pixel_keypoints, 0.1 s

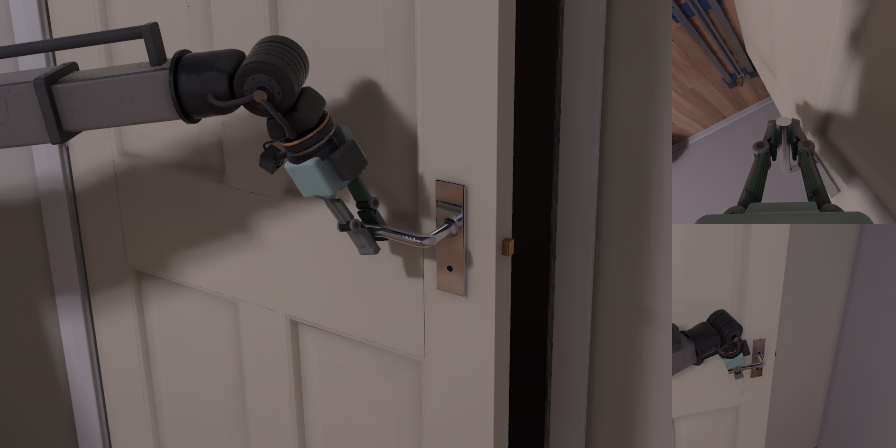R 42 14 1313, 49 77 41, 55 -64 54, 14. Camera 1469, -4 -92 -39

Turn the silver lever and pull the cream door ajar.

R486394497530524502539507496
